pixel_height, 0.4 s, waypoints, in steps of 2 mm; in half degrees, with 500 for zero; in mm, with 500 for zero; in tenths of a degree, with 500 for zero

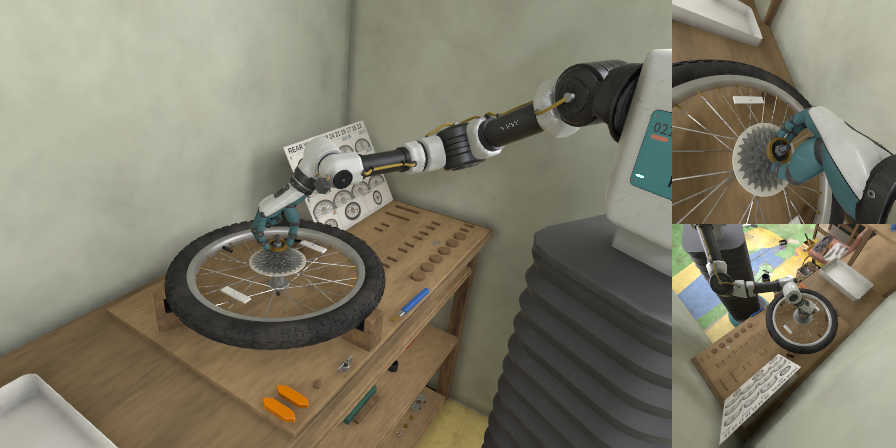R -112 529 948, 0 100 -1, -98 0 -20, 37, tips 12 20 124, 24 71 125, 6 72 125, -10 41 57, -21 40 52. Base. Camera 1477, 2 45 89, 100 -4 0

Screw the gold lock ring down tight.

R276241474501585500486t506522495i499490497m500489497r500501499l500500500
